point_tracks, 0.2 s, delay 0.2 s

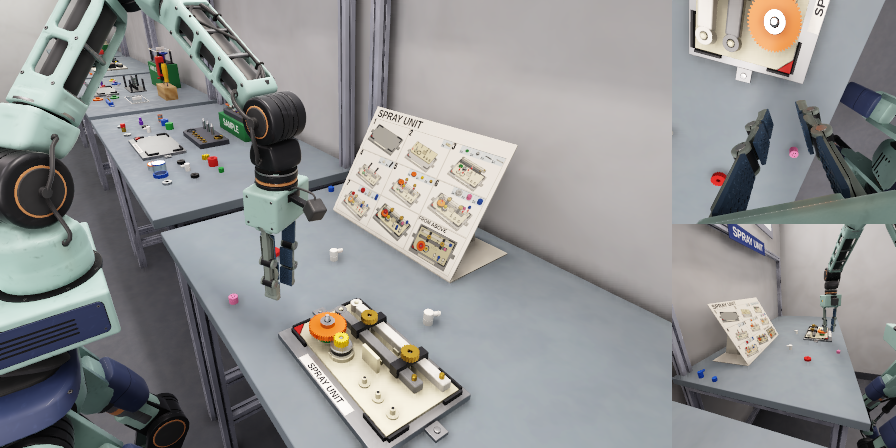R -96 96 735, -4 87 49, -44 42 -79, 34. Base. Camera 525, -1 -88 -47
0: (277.0, 217.7, 0.676)
1: (287.3, 271.1, 0.756)
2: (270.2, 287.6, 0.714)
base: (0.000, 0.000, 0.000)

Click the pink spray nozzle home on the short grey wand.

0: (244.7, 211.3, 0.727)
1: (250.5, 261.1, 0.809)
2: (238.3, 277.1, 0.763)
